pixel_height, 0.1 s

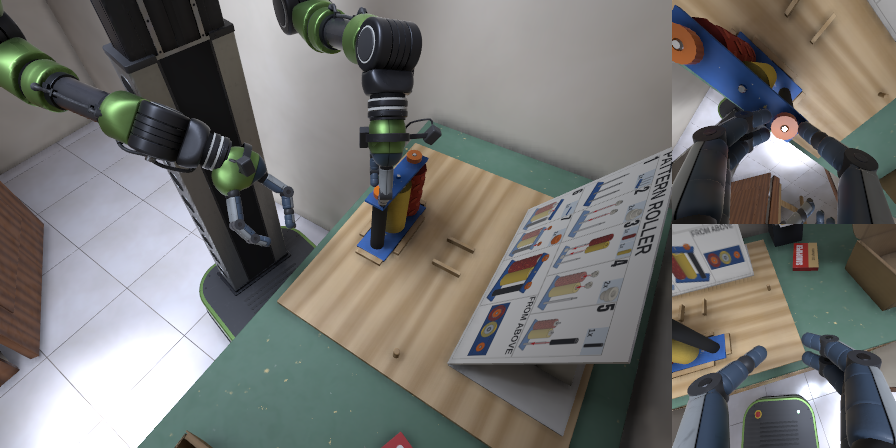R -122 517 403, 48 70 -53, -74 0 -67, 38, tips 0 -28 146, 12 27 147, -12 27 146. L 65 502 478, 0 100 1, -1 1 -100, 29, tips 0 24 145, 12 -22 146, -12 -22 146. Base. Camera 687, -3 78 62, 100 4 0

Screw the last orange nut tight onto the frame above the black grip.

R275228170500500500499t500500500i500500500m500500500 L381188185499488499471t500480492i500518494m500519494 B500500500
